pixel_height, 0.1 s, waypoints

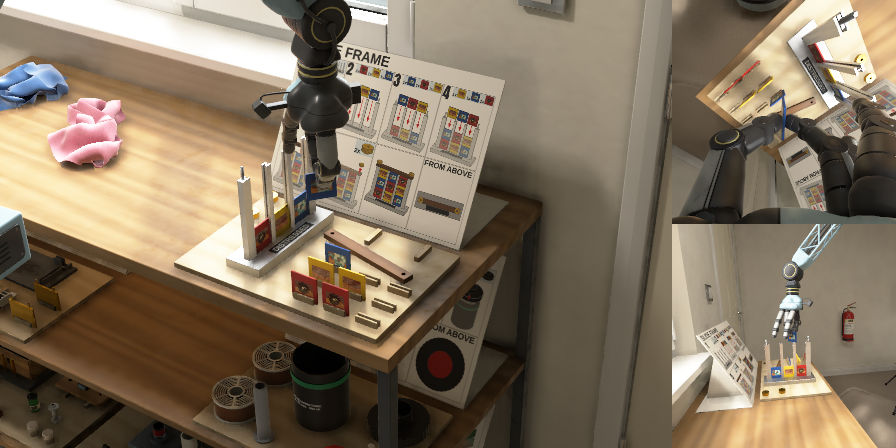R -52 871 1548, -1 100 9, -26 -9 96, 0, tips 0 -13 175, 30 97 175, 0 9 178, -30 98 176. Camera 1075, -2 53 85, 100 3 0

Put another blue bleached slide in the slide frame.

R310163214500482501500t500508497i500498501m500486493r500501500
